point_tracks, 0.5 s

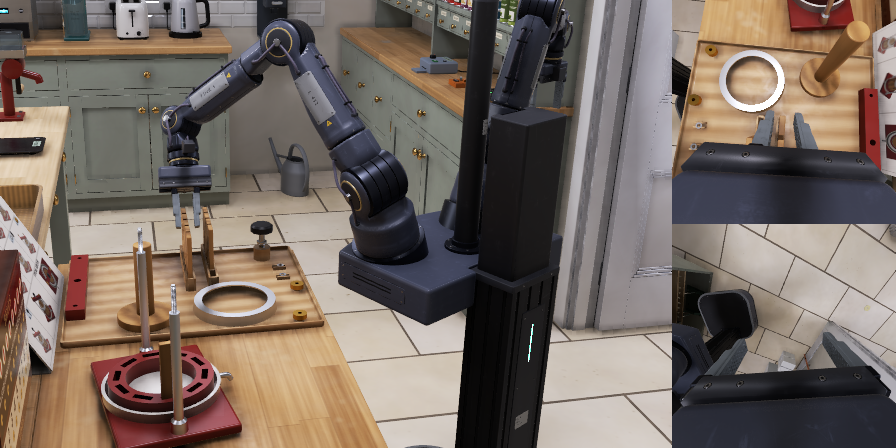R 559 -315 2373, -3 93 35, 73 -22 64, 110. L -319 -4 1897, 10 98 -20, -97 6 -22, 28. Base. Camera 1704, 3 -93 -36
0: (548.2, 61.1, 2.330)
1: (528.8, 109.2, 2.331)
2: (557.0, 102.5, 2.415)
10: (183.0, 167.5, 1.921)
11: (175.3, 222.0, 1.892)
12: (197.9, 220.7, 1.902)
base: (0.000, 0.000, 0.000)

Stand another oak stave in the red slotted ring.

0: (548.1, 61.2, 2.330)
1: (528.8, 109.2, 2.331)
2: (556.9, 102.5, 2.415)
10: (184.1, 182.7, 1.932)
11: (176.5, 237.0, 1.904)
12: (199.0, 235.8, 1.914)
